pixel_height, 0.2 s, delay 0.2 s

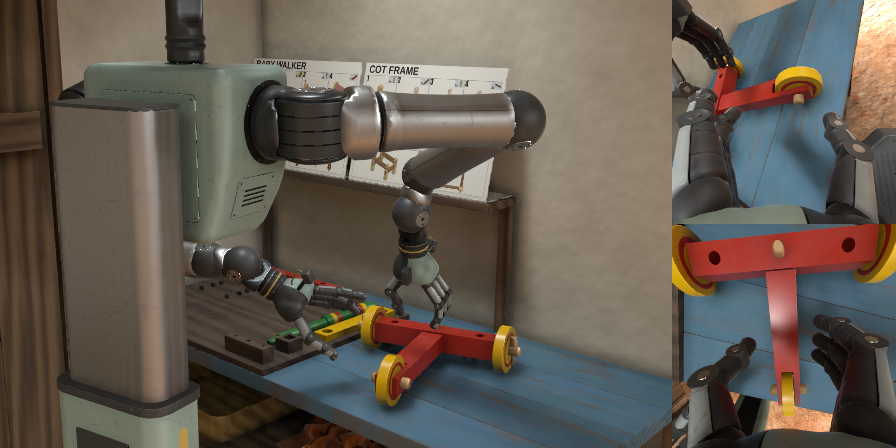R 173 584 1682, 10 96 24, 90 1 -43, 65, tips 0 -42 145, 23 41 147, 0 41 147, -23 41 147. L 9 590 1592, 83 55 -8, -41 50 -76, 98, tips 0 57 149, 23 -82 144, 0 -59 150, -23 -81 145. Base. Camera 731, 0 23 97, 100 0 0

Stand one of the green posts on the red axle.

R417311147500500500501t500499500i500500500m500500500r500500500 L339329141500500500528t500520496i500507502m500485496r500503501 B500500500
